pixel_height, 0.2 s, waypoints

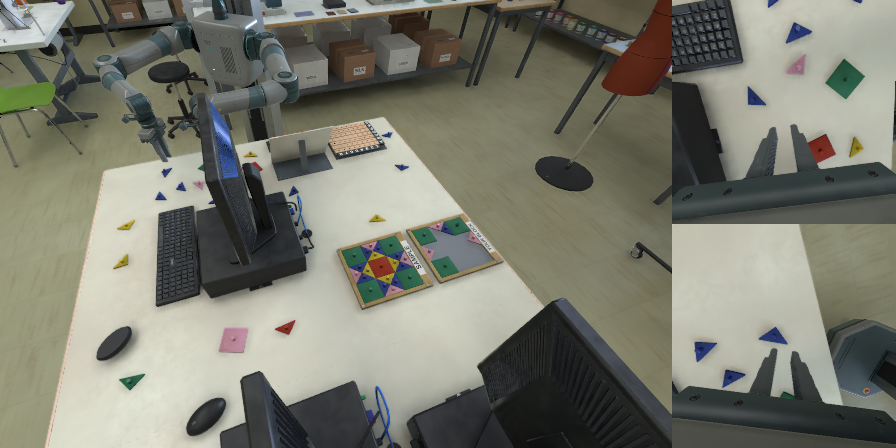R -783 884 1160, 0 100 0, 11 0 99, 26. L -483 829 1036, 0 100 1, -32 -1 95, 26. Base. Camera 959, 0 76 65, 100 0 0

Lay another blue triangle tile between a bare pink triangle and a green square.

R161164048499504501500 L216178091498497500500 B500500500
